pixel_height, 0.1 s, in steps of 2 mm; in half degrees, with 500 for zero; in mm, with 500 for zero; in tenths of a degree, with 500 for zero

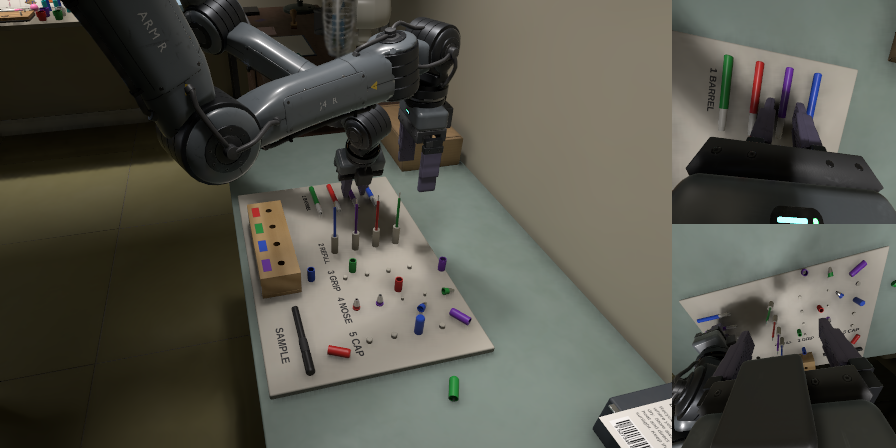R 140 426 730, 0 100 0, 20 0 -98, 94. L 40 587 916, -10 91 39, 97 0 24, 27. Base. Camera 1409, 0 60 80, 100 0 0

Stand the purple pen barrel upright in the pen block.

R415167492 L352191406 B500500500
